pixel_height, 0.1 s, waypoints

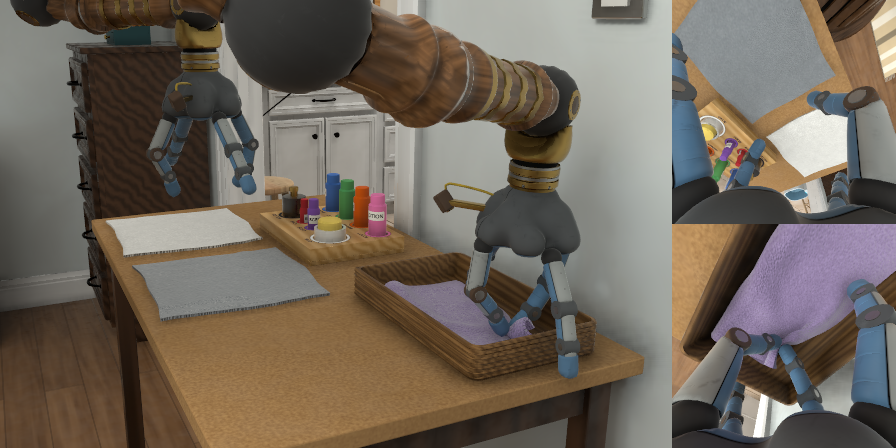R 227 380 883, -4 100 4, 95 3 31, 1, tips 0 -18 177, 116 0 177, 0 2 178, -115 0 177. L -215 266 1208, 0 100 0, -82 0 -58, 95, tips 0 57 179, 146 0 157, 0 -57 179, -144 0 159. Base. Camera 408, 0 27 96, 100 0 0

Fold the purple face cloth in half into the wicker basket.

R525320026500500501499t500510495i500500500m500481488r500500500 L206180142500500500499t500499500m500501500r497500498 B500500500
